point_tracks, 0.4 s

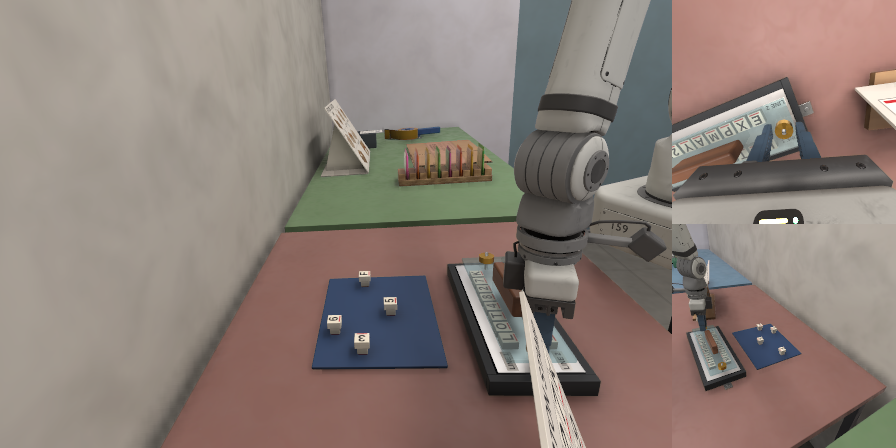R 253 146 491, 9 93 36, -38 37 -85, 33. Base. Camera 397, -9 -93 -37
0: (547.6, 253.2, 0.447)
1: (535.7, 326.9, 0.513)
2: (538.3, 353.1, 0.468)
base: (0.000, 0.000, 0.000)

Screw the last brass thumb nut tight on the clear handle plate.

0: (547.3, 252.7, 0.447)
1: (518.5, 328.8, 0.512)
2: (557.4, 350.5, 0.468)
